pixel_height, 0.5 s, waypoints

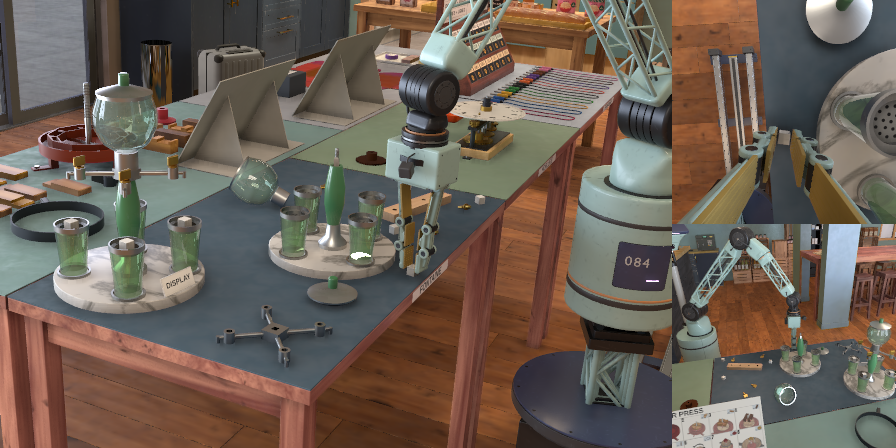R 190 701 1663, 0 100 0, -79 0 61, 23. Camera 738, 2 36 93, 100 -5 0

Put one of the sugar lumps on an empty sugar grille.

R414247058500499500493
